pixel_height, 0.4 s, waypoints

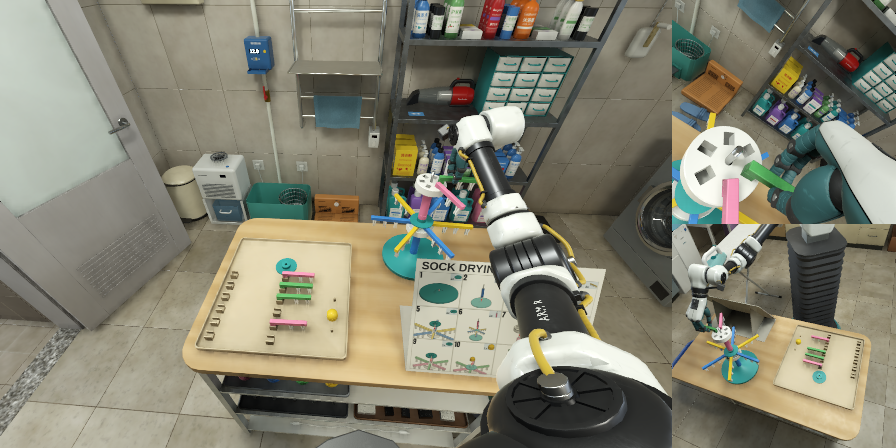R 327 452 690, -1 100 2, 9 -2 100, 6, tips 16 36 124, 24 57 126, 7 57 125, -10 43 56, -22 42 51. Base. Head -30 42. Camera 790, 0 67 74, 100 0 0

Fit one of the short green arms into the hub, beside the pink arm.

R453180329500511500494t504524490i497486495m499488494r500499501l501499501 B500500500
